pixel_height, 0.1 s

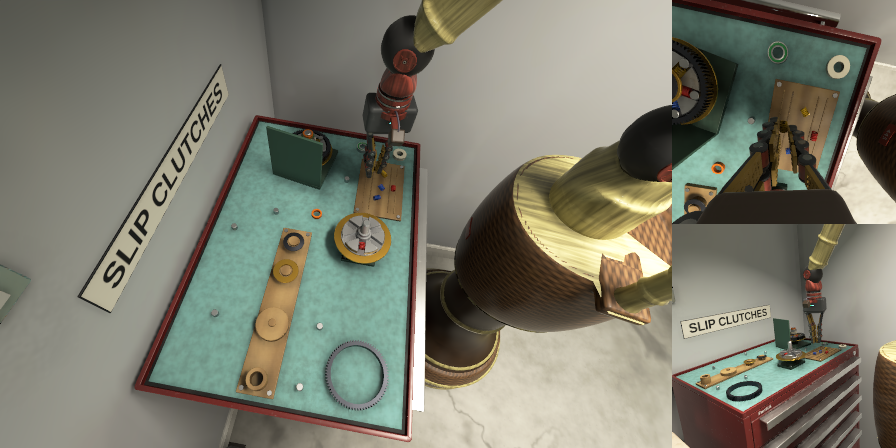R 131 544 490, -1 100 1, 100 0 7, 11. Camera 609, 7 85 52, 100 -8 0

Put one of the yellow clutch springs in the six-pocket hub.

R377171094499480499497
